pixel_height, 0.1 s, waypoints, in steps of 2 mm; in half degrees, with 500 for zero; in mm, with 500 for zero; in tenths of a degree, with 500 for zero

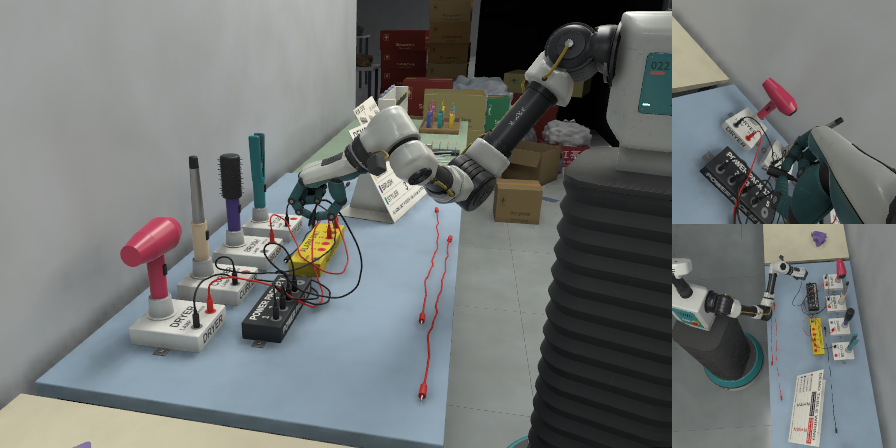R -46 355 1000, -21 97 16, -97 -22 6, 1, tips 18 34 106, 19 55 108, 6 45 63, -10 43 56, -22 42 51. Base. Camera 1379, 0 34 94, 100 0 0

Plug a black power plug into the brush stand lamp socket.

R296205517516492501499t501507497i501493496m500500501r500500500l501499500 B500500501
